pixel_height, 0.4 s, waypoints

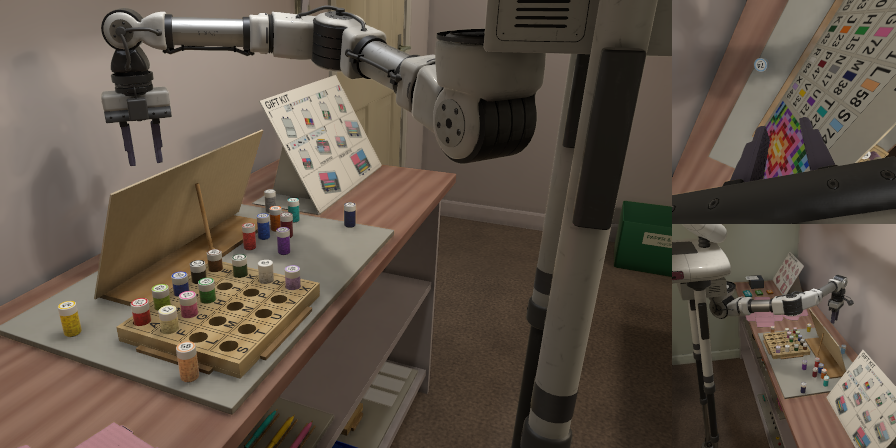R -355 297 1018, 1 100 0, 94 -1 34, 36. Base. Camera 525, 0 39 92, 100 1 0

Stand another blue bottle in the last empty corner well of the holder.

R137216086501500501500 B500500500
